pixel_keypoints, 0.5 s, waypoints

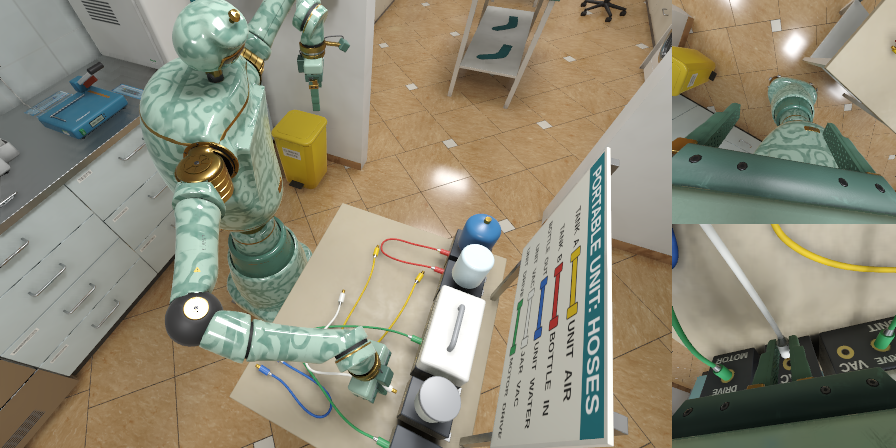R 111 375 759, 39 65 65, 43 -75 50, 15. L -56 -386 971, 4 58 81, -1 81 -58, 110. Base. Camera 898, -4 -58 -81

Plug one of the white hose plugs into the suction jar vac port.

R532713499548747504551735494 L477246499 B500500500
